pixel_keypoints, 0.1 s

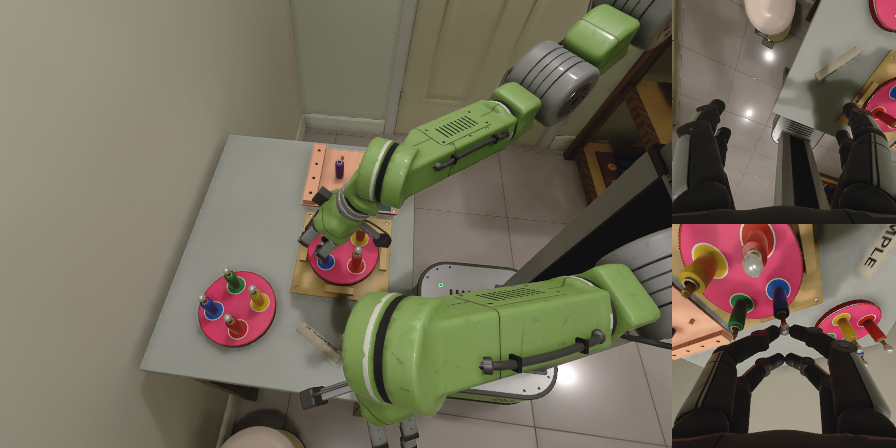R -37 24 671, -42 36 84, -43 74 -53, 9, tips 18 -11 146, 18 14 146, -18 8 145, -18 -7 145. L 53 223 486, 1 51 86, -26 -83 50, 126, tips 18 74 147, 18 -74 147, -18 -74 147, -18 74 147. Base. Camera 696, -1 -51 -86

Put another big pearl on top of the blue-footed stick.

R508482503483512499478524506t500503499i500495498m500500500r500499500 L546723500 B500500500
